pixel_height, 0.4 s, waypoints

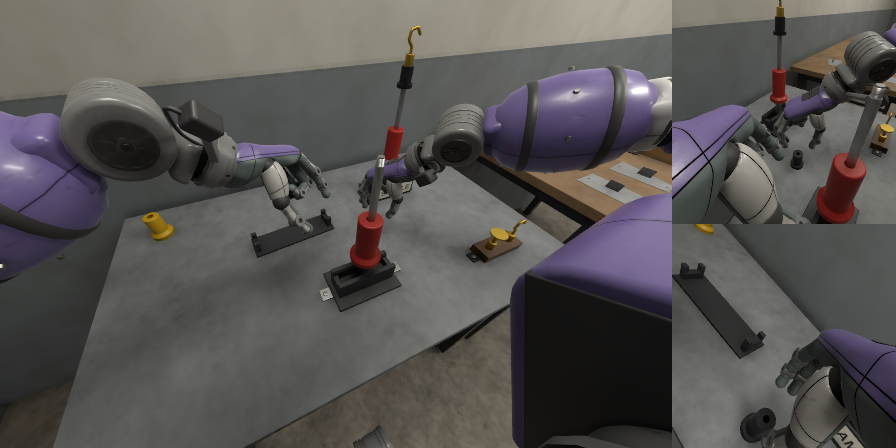R 98 347 390, 0 100 -1, -75 0 67, 45, tips 15 17 124, 24 77 125, 6 77 125, -10 41 66. L -32 230 259, 55 82 -15, -29 3 -96, 44, tips 15 -6 124, 15 -87 125, 6 -44 74, -10 -40 66. Base. Camera 426, 0 72 70, 100 0 0

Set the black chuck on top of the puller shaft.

R375220032501500500501t500500500i500500500m500500500r500500499 L314206195500500500501t500500500i500499500m500500500r500499500 B500500500
